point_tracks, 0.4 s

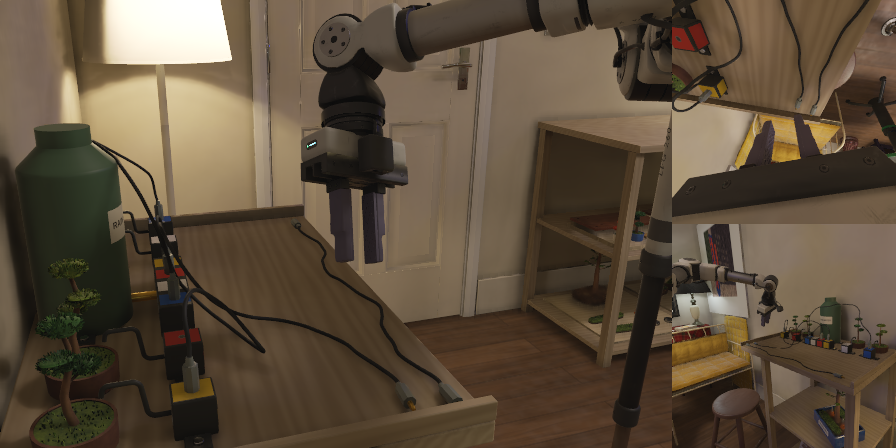R 24 28 641, 4 98 -18, 80 8 60, 28. Base. Camera 361, 0 -95 -31
0: (353.0, 139.8, 0.663)
1: (339.8, 248.8, 0.627)
2: (375.7, 251.1, 0.656)
base: (0.000, 0.000, 0.000)

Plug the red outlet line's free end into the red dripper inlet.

0: (370.1, 195.0, 0.667)
1: (365.5, 304.1, 0.619)
2: (407.8, 302.2, 0.637)
